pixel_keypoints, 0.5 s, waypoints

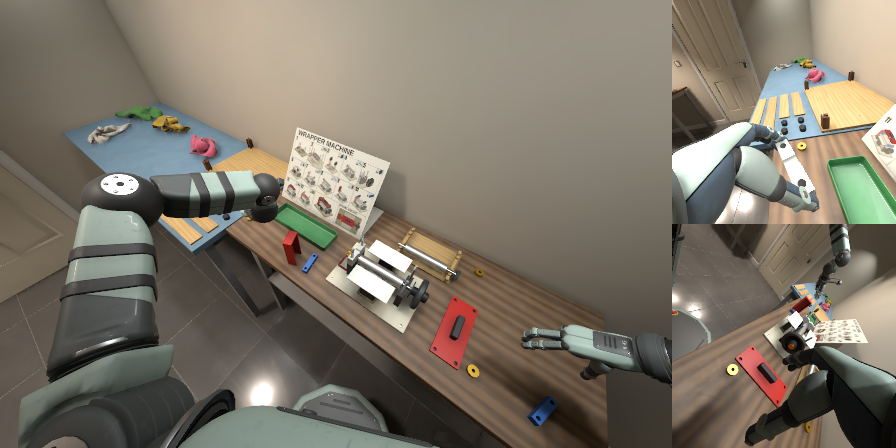R 427 261 435, -1 66 75, -81 -44 38, 81, tips 13 -9 104, 20 88 105, 5 89 105, -8 34 55. L -240 -47 734, 15 12 98, 97 20 -17, 70, tips 13 2 105, 20 -81 105, 5 -81 105, -8 -35 47. Base. Camera 686, 0 -66 -75

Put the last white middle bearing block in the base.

R774673500t500500500i500500501m500501500r500500500 L433476436467503413452484444t501465499i499522500m500519498r500499500 B500500500
